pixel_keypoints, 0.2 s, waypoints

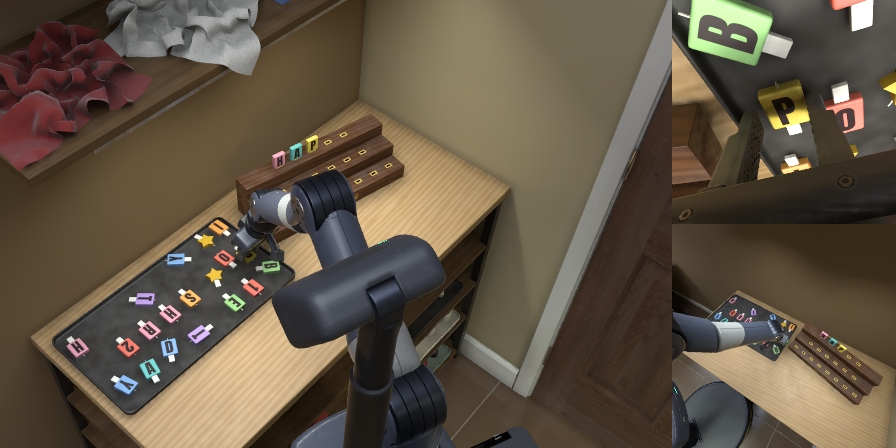R -207 62 1857, -29 46 84, -65 55 -52, 36. Base. Camera 1461, 4 -67 -74

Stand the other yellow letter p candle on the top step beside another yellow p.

R423509504420532504403552504
